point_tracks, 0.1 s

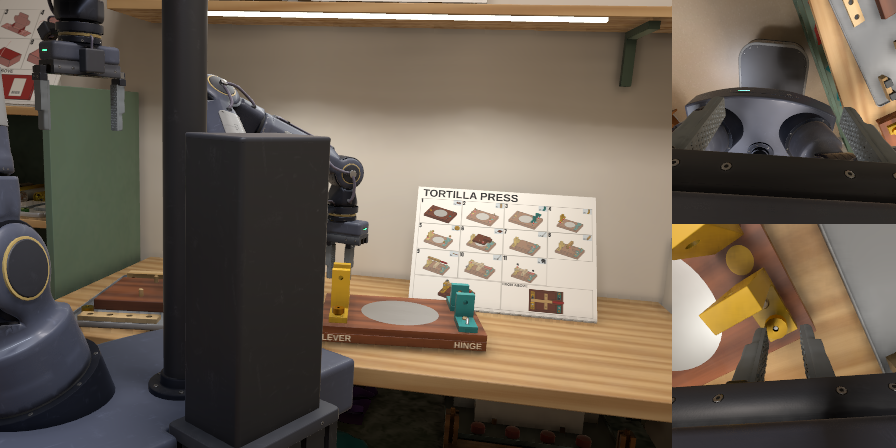R 6 109 1364, -5 98 17, -89 -12 45, 30. L -405 -161 994, -4 98 17, 64 -10 76, 110. Base. Camera 436, 4 -98 -17
0: (340.6, 218.7, 1.343)
1: (348.0, 274.6, 1.353)
2: (327.8, 271.0, 1.375)
10: (79.3, 44.1, 0.974)
11: (118.1, 122.6, 1.044)
12: (40.7, 121.0, 0.945)
base: (0.000, 0.000, 0.000)

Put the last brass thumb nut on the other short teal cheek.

0: (338.6, 218.0, 1.344)
1: (346.8, 273.5, 1.357)
2: (325.1, 270.8, 1.372)
10: (79.2, 44.1, 0.974)
11: (118.0, 122.5, 1.044)
12: (40.6, 121.0, 0.945)
